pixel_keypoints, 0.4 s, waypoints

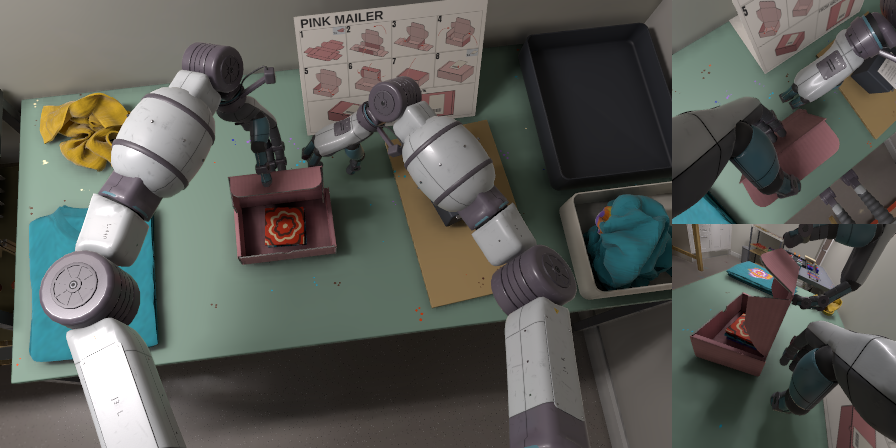R -3 -128 1354, -2 46 89, -100 0 -3, 52, tips 21 22 153, 30 94 155, 6 94 155. L -131 -107 1210, 23 94 24, -14 28 -95, 78, tips 21 -9 153, 30 -106 155, 6 -107 155. Base. Camera 2106, 0 -30 -95

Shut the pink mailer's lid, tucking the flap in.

R499370500512416500484416500t500500500m500500500 L418342504432433514441418501t500494500i500508500m500508500 B500500500
